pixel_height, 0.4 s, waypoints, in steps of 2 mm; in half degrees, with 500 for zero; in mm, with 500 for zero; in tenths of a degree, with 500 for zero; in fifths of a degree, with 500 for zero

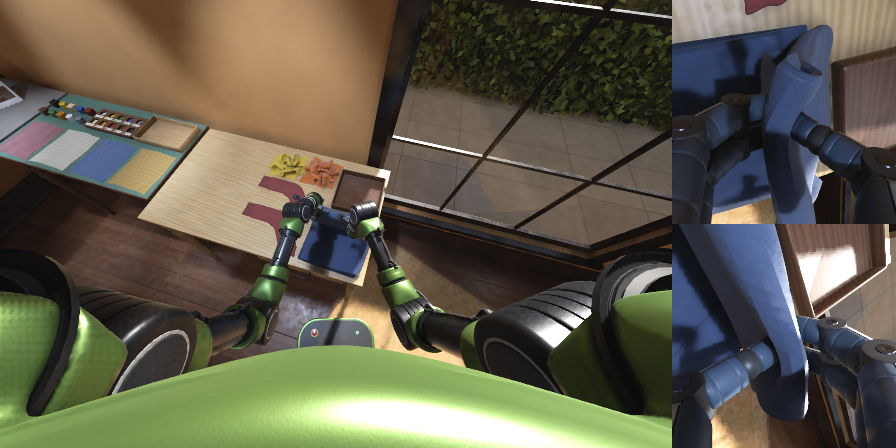R 107 847 443, 18 80 58, 44 -59 68, 2, tips 0 -8 141, 12 11 145, -12 12 145. L -71 847 500, 9 96 28, 48 -28 83, 1, tips 0 8 141, 12 -11 144, -12 -10 144. Base. Head 0 62. Camera 1824, 1 89 46, 100 -1 0

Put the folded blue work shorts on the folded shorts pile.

R350251445492500503498t500521488i500480490m500479490 L310239445492500502499t500479487i500520490m500519491 B500500500
